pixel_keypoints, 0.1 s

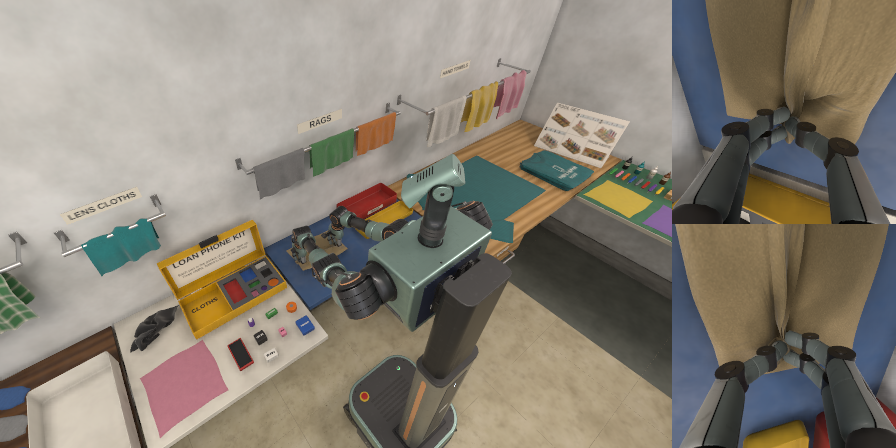R -11 96 1749, -11 57 81, -58 -70 42, 0, tips 0 -5 144, 12 9 146, -12 6 146. L -185 168 1678, -16 52 84, 57 75 -35, 0, tips 0 10 145, 12 -2 147, -12 -3 146. Base. Camera 2072, -3 -73 -69

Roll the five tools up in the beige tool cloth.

R500507499499530498497525499t500514493i500488495m500490495 L463533498464554497462549497t500485493i500513494m500510495
